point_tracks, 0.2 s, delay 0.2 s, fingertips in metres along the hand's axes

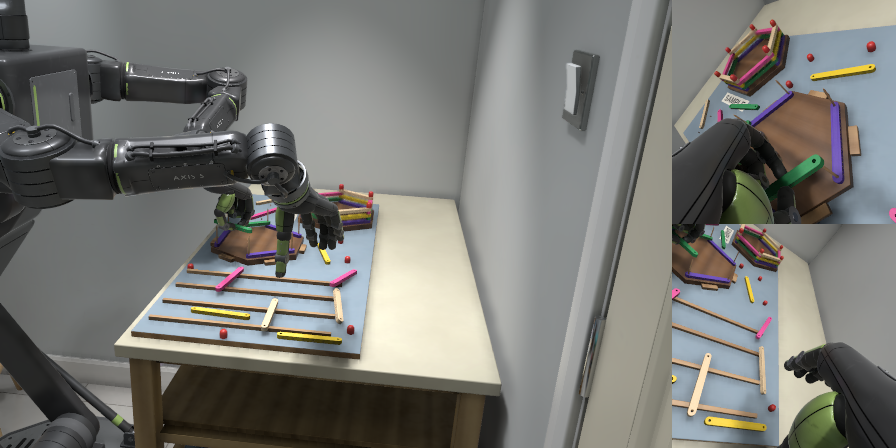R -57 49 987, -3 92 40, 44 -35 83, 96, tips 15 -12 123, 21 106 124, 4 106 125, -13 107 122, -28 104 102. L -219 14 1356, -5 94 33, -59 24 -77, 1, tips 17 -34 106, 18 -57 108, 7 -44 68, -10 -42 60, -22 -40 54. Base. Camera 557, 5 -94 -34
0: (299.0, 182.4, 0.939)
1: (280.1, 268.7, 0.939)
2: (315.8, 240.2, 1.035)
3 thumb: (0.015, -0.012, 0.123)
4 index: (0.021, 0.106, 0.124)
5 middle: (0.004, 0.106, 0.125)
6 ring: (-0.013, 0.107, 0.122)
7 little: (-0.028, 0.104, 0.102)
10: (234.4, 176.1, 1.316)
11: (231.1, 230.6, 1.348)
12: (238.2, 228.1, 1.364)
13 thumb: (0.017, -0.034, 0.106)
14 index: (0.018, -0.057, 0.108)
15 middle: (0.007, -0.044, 0.068)
16 ring: (-0.010, -0.042, 0.060)
17 little: (-0.022, -0.040, 0.054)
base: (0.000, 0.000, 0.000)

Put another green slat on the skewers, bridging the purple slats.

0: (299.0, 182.4, 0.939)
1: (280.1, 268.6, 0.939)
2: (315.8, 240.1, 1.035)
10: (233.8, 178.0, 1.313)
11: (231.2, 232.1, 1.348)
12: (237.8, 229.6, 1.363)
13 thumb: (0.018, -0.035, 0.106)
14 index: (0.020, -0.054, 0.107)
